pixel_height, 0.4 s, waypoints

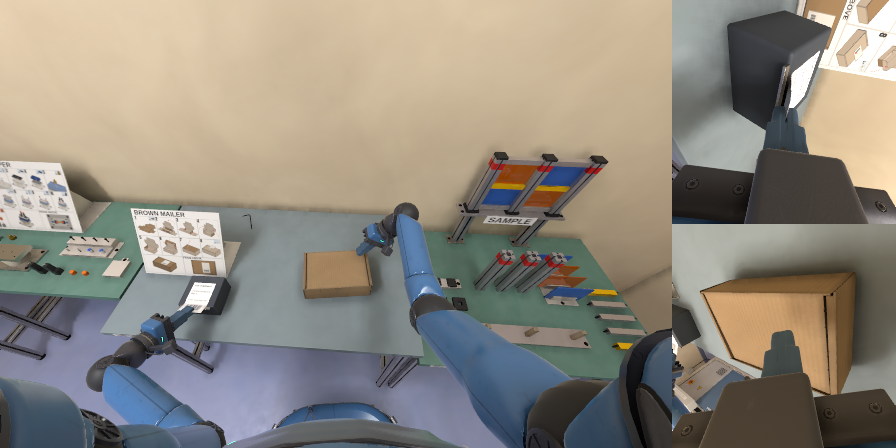R 87 746 515, -57 82 -4, 82 57 5, 0. L -464 776 306, 31 45 83, 3 -88 47, 0. Base. Camera 869, 0 76 65, 100 0 0

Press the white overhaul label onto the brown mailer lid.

R359250123500500500501 L178315125500500500499 B500500500
